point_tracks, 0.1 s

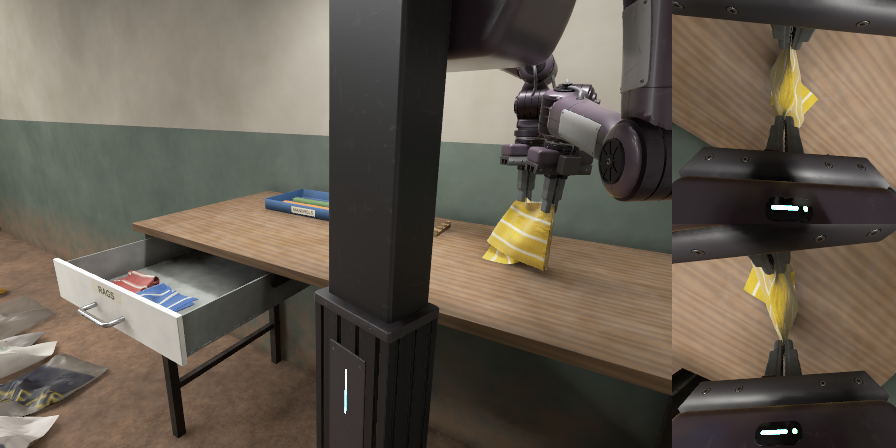R 447 -37 825, -1 94 35, 100 1 2, 3. L 443 -65 926, 0 98 21, -100 0 -1, 3. Base. Camera 1202, 0 -96 -28
0: (560.5, 148.0, 0.783)
1: (542.9, 205.5, 0.825)
2: (553.6, 205.6, 0.825)
10: (528.8, 143.2, 0.901)
11: (518.6, 195.3, 0.926)
12: (528.2, 195.3, 0.926)
base: (0.000, 0.000, 0.000)

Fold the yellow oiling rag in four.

0: (560.5, 148.1, 0.783)
1: (543.5, 205.5, 0.825)
2: (553.0, 205.6, 0.825)
10: (528.8, 143.3, 0.901)
11: (519.2, 195.4, 0.926)
12: (527.6, 195.4, 0.926)
